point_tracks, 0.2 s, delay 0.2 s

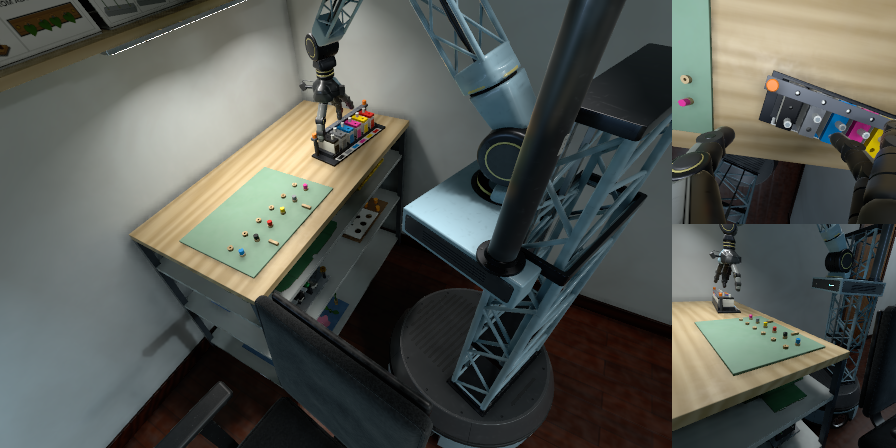R -18 -367 1281, 10 70 71, 41 -68 61, 130, tips 0 -79 176, 30 124 157, 0 74 178, -30 125 157. Base. Camera 1606, -9 -71 -70
0: (326.5, 92.0, 1.196)
1: (321.4, 134.0, 1.235)
2: (338.4, 113.6, 1.327)
3: (0.000, -0.079, 0.176)
4: (0.030, 0.124, 0.157)
5: (0.000, 0.074, 0.178)
6: (-0.030, 0.125, 0.157)
base: (0.000, 0.000, 0.000)

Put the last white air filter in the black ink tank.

0: (326.8, 92.4, 1.197)
1: (332.6, 132.4, 1.240)
2: (328.2, 115.5, 1.326)
3: (0.000, -0.068, 0.176)
4: (0.030, 0.125, 0.157)
5: (0.000, 0.057, 0.178)
6: (-0.030, 0.124, 0.157)
